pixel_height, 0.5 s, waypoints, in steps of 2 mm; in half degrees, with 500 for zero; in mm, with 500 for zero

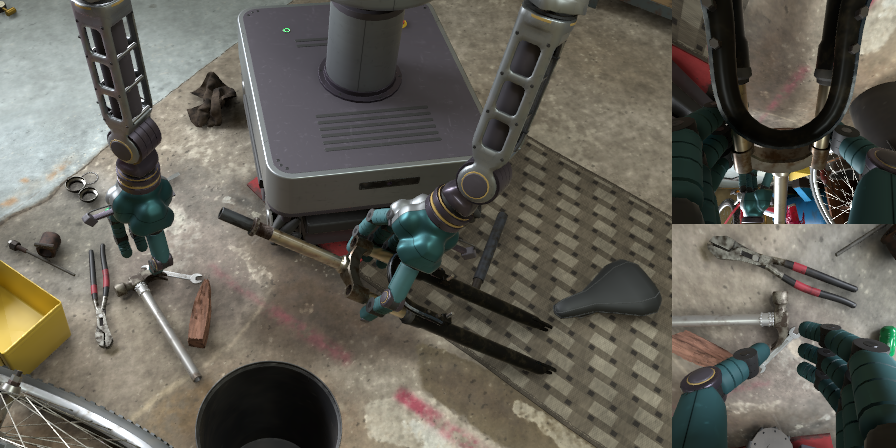R -328 1311 1000, -5 100 -1, -56 -2 83, 44, tips 0 -37 232, 37 34 234, 0 35 235, -37 35 234. L 152 1187 864, -46 89 0, -4 -2 -100, 116, tips 0 77 232, 37 -66 235, 0 -67 234, -37 -74 234. Camera 1402, 5 76 65, 100 -7 0

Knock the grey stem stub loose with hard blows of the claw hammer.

R148264028499500500500t500500500i500500500m500500499r500500500 L371276110501500500485t500481500i500508500m500509500r500511500
